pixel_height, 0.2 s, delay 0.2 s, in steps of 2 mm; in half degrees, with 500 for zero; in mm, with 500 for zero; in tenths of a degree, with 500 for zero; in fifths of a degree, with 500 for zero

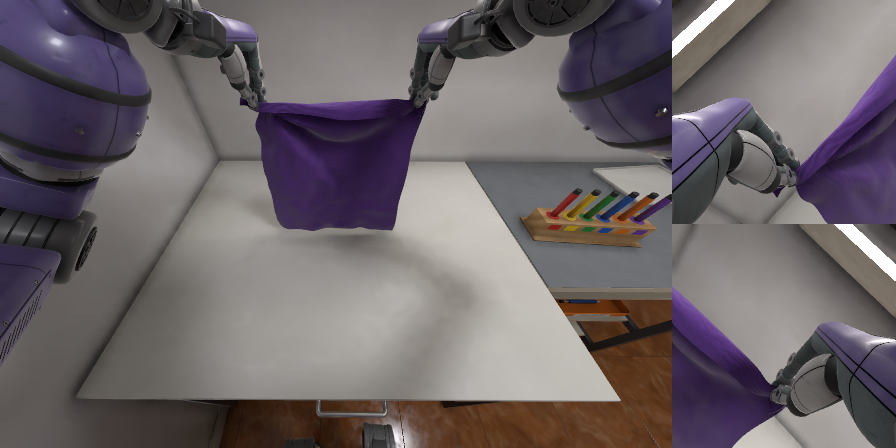R 144 146 413, 1 94 34, -29 -32 90, 0, tips 18 44 123, 22 55 127, 4 47 125, -13 47 121. L -139 145 415, 0 94 34, -30 33 -90, 0, tips 15 -39 125, 24 -51 126, 7 -51 125, -11 -43 56. Base. Head 0 49. Camera 1327, 0 75 66, 100 0 0

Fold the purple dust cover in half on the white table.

R421097591500500500500t504540472i497468483m502486491r500500500 L255096591500500500500t508452470i492525487m497521486r500500500 B475460500
